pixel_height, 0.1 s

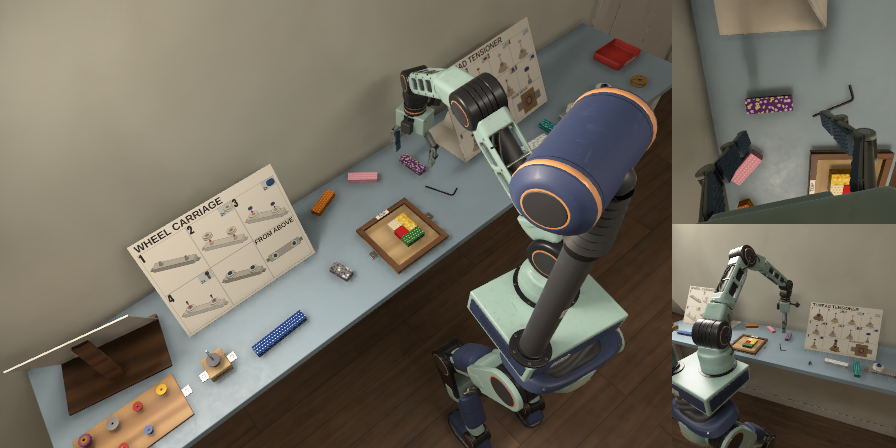R 129 1126 1106, 1 100 0, 78 -1 -62, 114. Base. Camera 1217, -8 79 60, 99 10 0

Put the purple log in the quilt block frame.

R413151077501516501500 B500500500
